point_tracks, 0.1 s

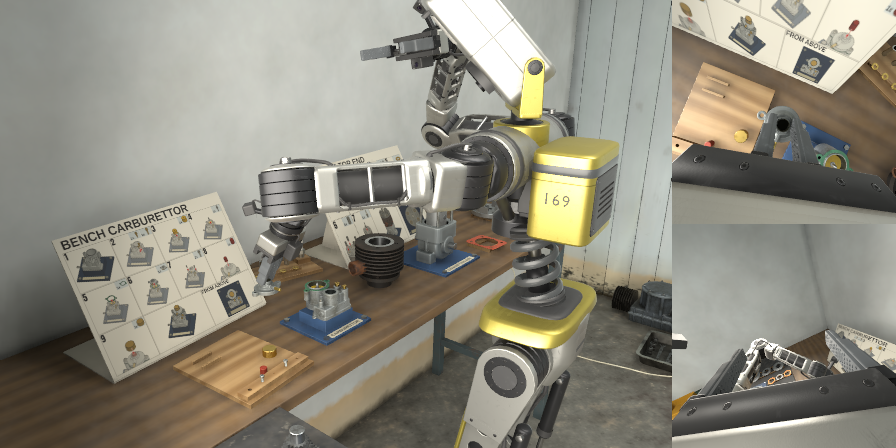R 97 -340 1170, -79 28 -54, -58 -10 81, 110. L -149 111 1273, -36 80 48, 48 -29 83, 20. Base. Camera 1482, -2 -95 -33
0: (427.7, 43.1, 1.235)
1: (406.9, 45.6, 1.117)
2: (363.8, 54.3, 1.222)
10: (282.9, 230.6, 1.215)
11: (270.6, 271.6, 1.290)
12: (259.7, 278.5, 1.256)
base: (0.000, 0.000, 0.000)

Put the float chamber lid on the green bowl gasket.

0: (427.8, 42.8, 1.234)
1: (407.0, 45.4, 1.117)
2: (363.9, 54.0, 1.222)
10: (305.4, 224.7, 1.244)
11: (290.0, 266.6, 1.311)
12: (284.7, 270.0, 1.294)
